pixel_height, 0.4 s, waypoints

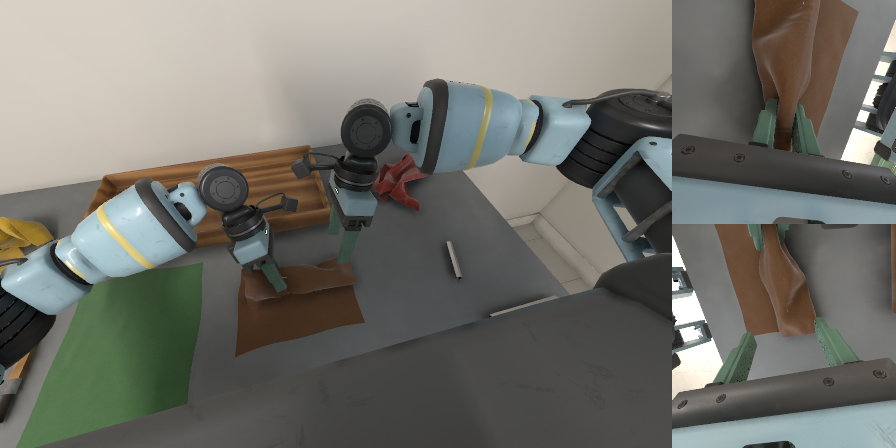R 5 391 268, -18 94 -30, -23 26 94, 70. L -111 460 223, 33 87 -35, 21 -43 -88, 18. Base. Head -14 52. Camera 497, 0 78 62, 100 0 0

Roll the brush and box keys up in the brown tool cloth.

R338241106 L279281039522500505499 B500500500
